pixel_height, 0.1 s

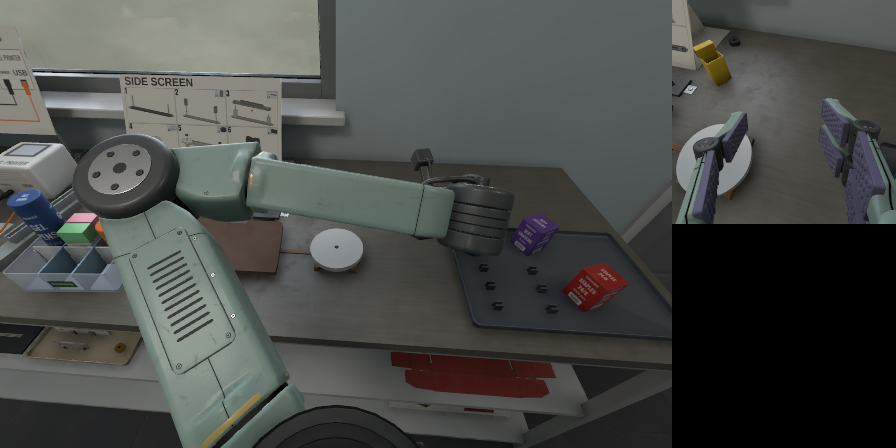R 113 357 434, -15 56 81, 98 0 18, 68. Base. Head 0 44. Camera 509, 0 69 72, 100 0 0

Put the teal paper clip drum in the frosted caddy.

R425201153501510500500 B500500500
